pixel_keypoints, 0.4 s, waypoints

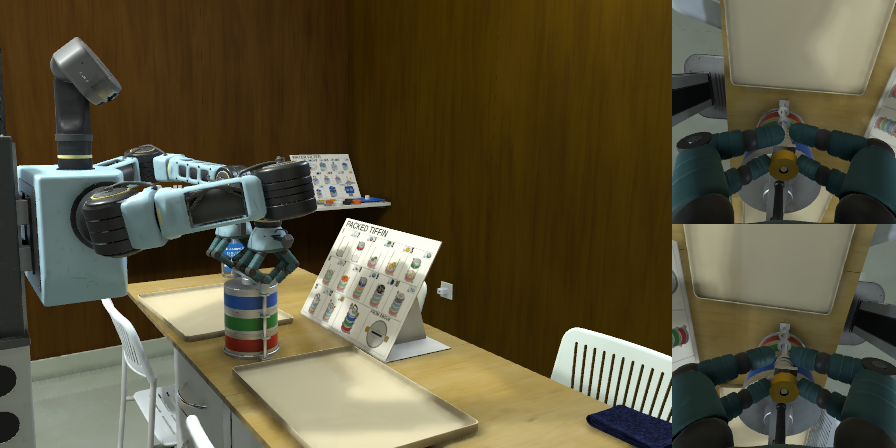R -147 136 1353, 0 99 16, -80 10 -60, 11, tips 19 -15 108, 19 12 107, -19 19 110, -19 -19 110. L -250 110 1514, -1 99 16, 80 -8 59, 3, tips 19 12 106, 19 -7 103, -19 -19 109, -19 19 109. Base. Camera 524, 1 -99 -16

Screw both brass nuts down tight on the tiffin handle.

R424511498432593487416591508t500498501i500504502m500495500r500505499 L405494502412565495399564510t500504503i500491505m500504500r500496500 B500500500
